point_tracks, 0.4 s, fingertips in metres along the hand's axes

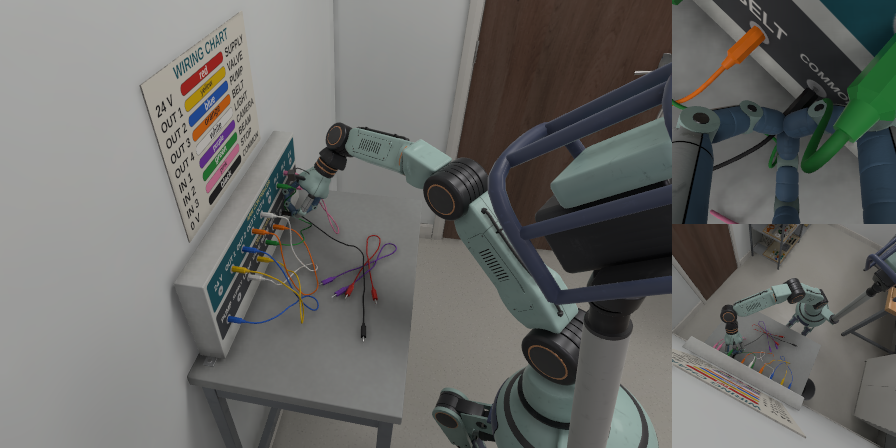R -118 -26 1212, -56 75 36, -12 -50 86, 1, tips 0 -7 134, 8 4 129, -6 7 135. Base. Camera 829, -2 -77 -64
0: (315.8, 179.5, 1.168)
1: (292.4, 215.5, 1.203)
2: (292.1, 211.8, 1.221)
3 thumb: (0.000, -0.007, 0.134)
4 index: (0.008, 0.004, 0.129)
5 middle: (-0.006, 0.007, 0.135)
base: (0.000, 0.000, 0.000)

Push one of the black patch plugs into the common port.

0: (316.5, 185.4, 1.170)
1: (285.4, 213.8, 1.207)
2: (285.8, 209.7, 1.223)
3 thumb: (0.000, 0.002, 0.128)
4 index: (0.004, 0.003, 0.127)
5 middle: (0.004, -0.003, 0.125)
